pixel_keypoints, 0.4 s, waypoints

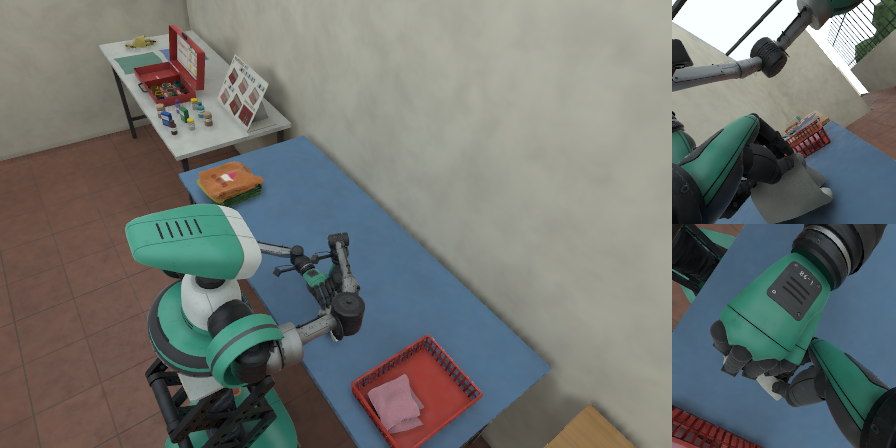R 30 259 1565, 40 92 0, -42 18 89, 1, tips 17 36 125, 22 52 126, 8 52 126, -13 47 122, -28 49 109. L -43 290 1526, 37 93 3, -42 14 90, 0, tips 15 -37 124, 21 -53 126, 4 -51 127, -13 -48 122, -27 -49 109. Base. Camera 1395, 7 -71 -70

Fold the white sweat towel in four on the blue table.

R494558501507603504506604498t504542477i497474487m497488493r500500500l500500500 L474573501486619501488619501t505461479i497524487m502516491r501506497l500500500 B500501500
